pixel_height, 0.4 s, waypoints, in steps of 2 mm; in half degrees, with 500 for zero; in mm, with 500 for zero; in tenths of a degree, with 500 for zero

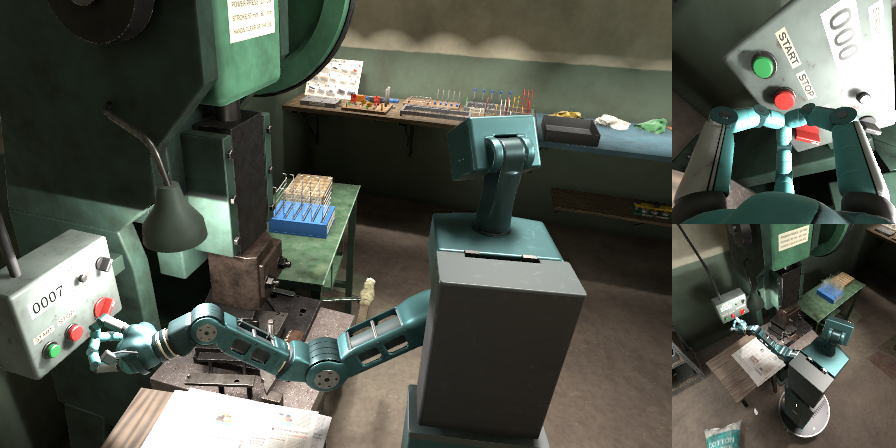R -471 672 746, -95 7 31, 24 -50 83, 0, tips 0 -7 137, 7 4 138, -7 4 138. Base. Camera 1754, 1 47 88, 100 -3 0

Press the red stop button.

R075332540499499500500t500502498i496497497m505497497 B500500500
